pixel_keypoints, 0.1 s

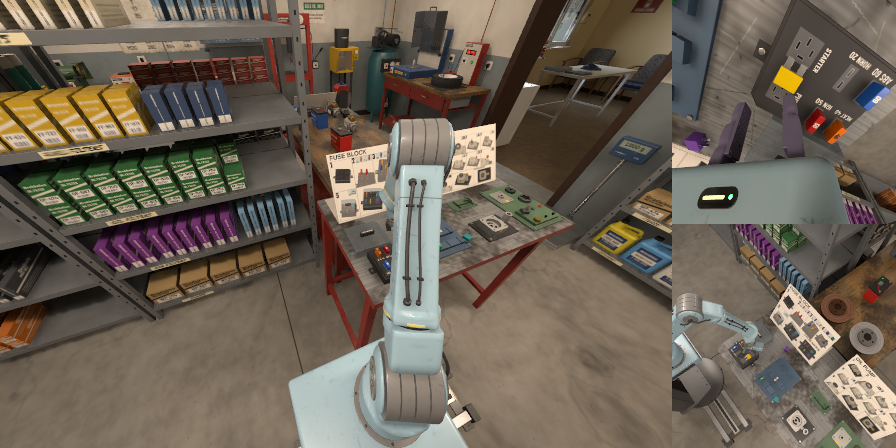R 240 65 818, 28 78 55, -45 62 -65, 38. Base. Camera 1581, 0 -72 -69

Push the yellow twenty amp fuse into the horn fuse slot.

R555483528567519499559532505 B500500500
